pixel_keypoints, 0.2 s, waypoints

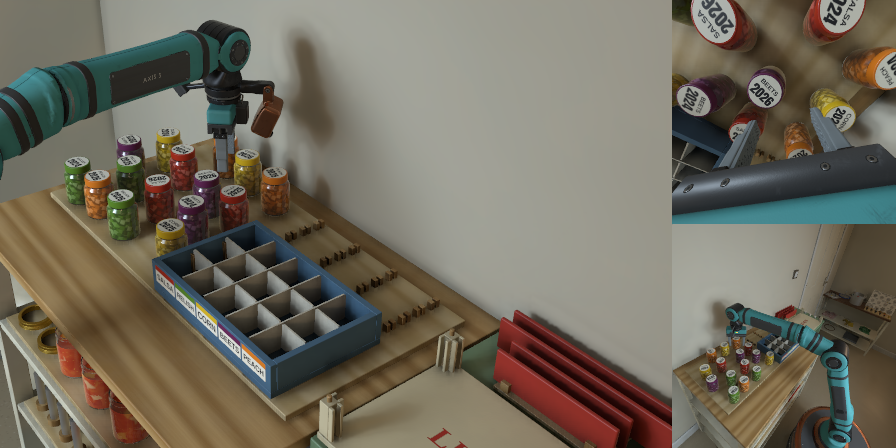R -214 -132 1747, -3 85 52, 6 -52 85, 68. Camera 946, 3 -85 -53

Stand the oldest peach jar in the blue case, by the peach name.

R388292535382388535398361532
